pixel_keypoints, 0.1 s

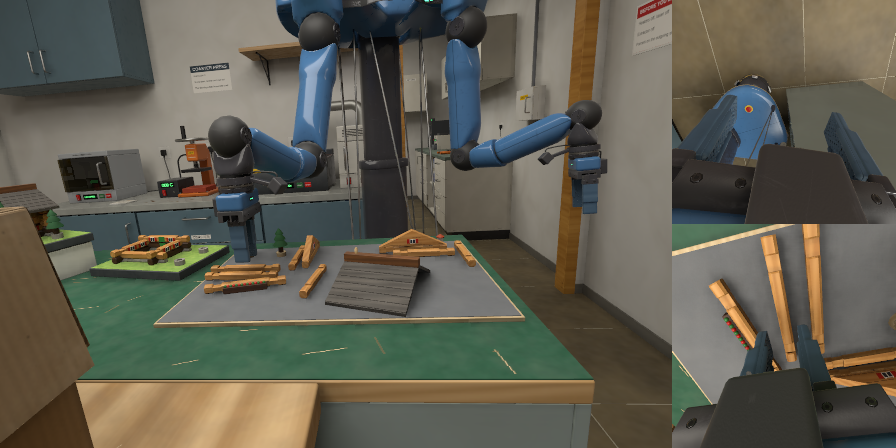R -178 56 705, 7 97 23, 12 -24 96, 29. L 637 -47 915, 13 98 17, -37 21 -91, 94. Base. Camera 271, -7 -97 -23

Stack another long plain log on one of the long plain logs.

R400455503403550503413538503 L745401500 B500500500
